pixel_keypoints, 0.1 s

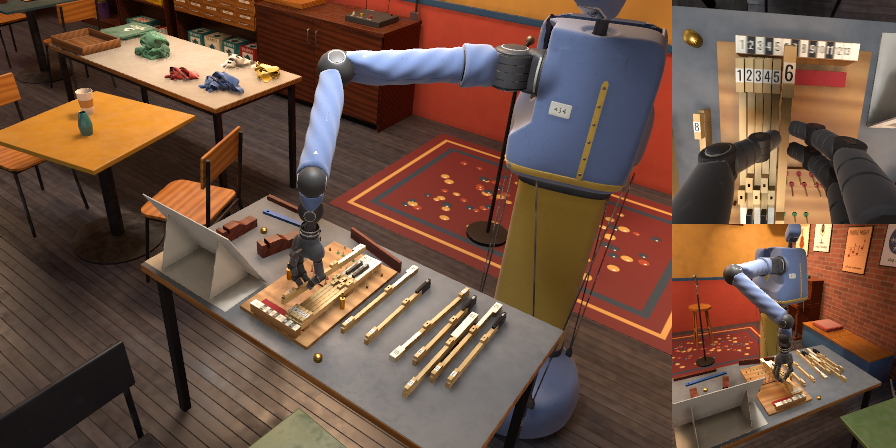R -92 183 1872, -7 85 53, -77 -38 51, 6, tips 0 -15 176, 15 14 177, -15 14 178. Base. Camera 1293, 2 -84 -55

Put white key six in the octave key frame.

R472540502472587503468584500t500522489i500483493m500482492 B500500500
